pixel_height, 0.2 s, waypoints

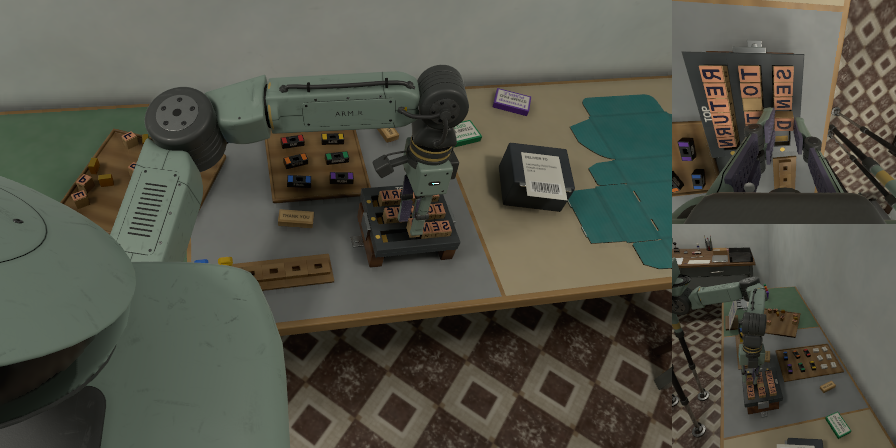R 190 756 589, 2 99 -12, 17 -12 -98, 23. Base. Camera 865, 6 80 60, 100 -7 0

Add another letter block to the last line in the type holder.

R414218108500500500495
